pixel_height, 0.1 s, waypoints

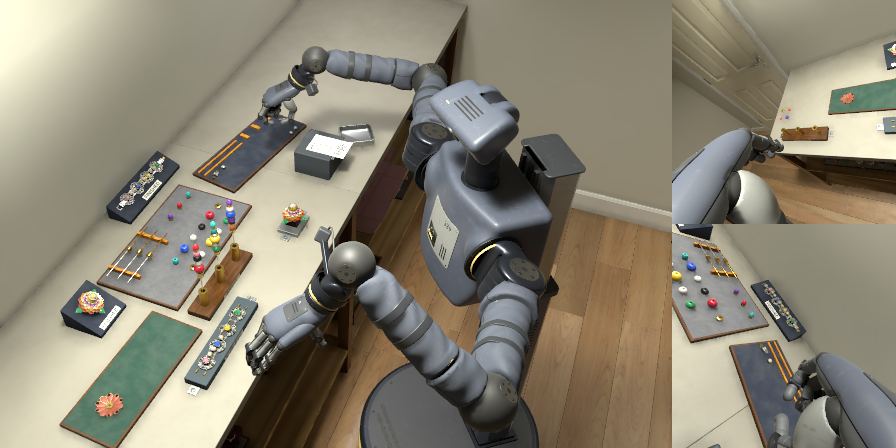R -153 1276 1726, -3 100 -1, -99 -3 -12, 7, tips 18 31 107, 18 62 108, 7 44 74, -10 40 66, -22 39 60. L -73 1046 782, 0 100 0, 96 0 28, 96, tips 15 12 123, 21 -106 124, 4 -106 125, -13 -107 122, -28 -104 102. Base. Camera 1420, 1 69 72, 100 -1 0

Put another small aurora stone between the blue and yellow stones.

R280121120500508501499t500500500i500500500m499500499r500500499l501500499 L286349374 B500500500
